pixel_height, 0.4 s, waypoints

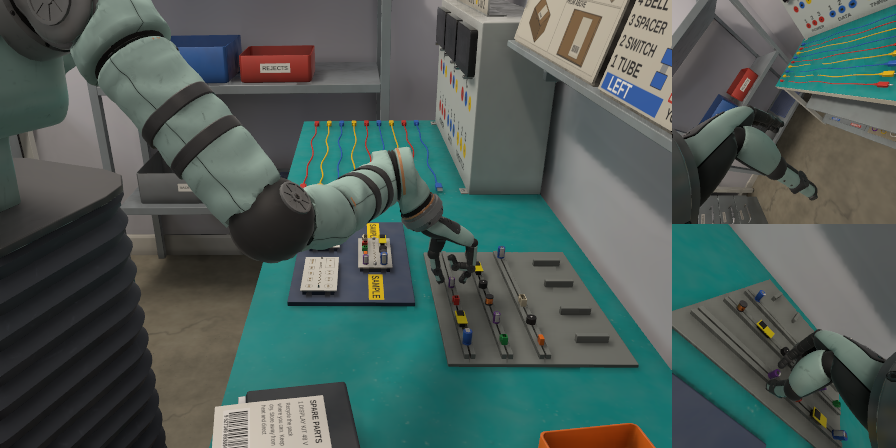R 176 478 828, 0 100 0, 100 0 -4, 12, tips 12 22 104, 13 56 105, 6 36 62. L -360 255 1283, 0 100 0, -38 0 -92, 81, tips 13 10 103, 18 -89 104, 3 -89 105. Base. Camera 511, -1 42 91, 100 2 0

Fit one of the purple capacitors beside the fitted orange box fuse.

R451278029500500500496t500504500i500497500m500500500 L168081255 B500500500
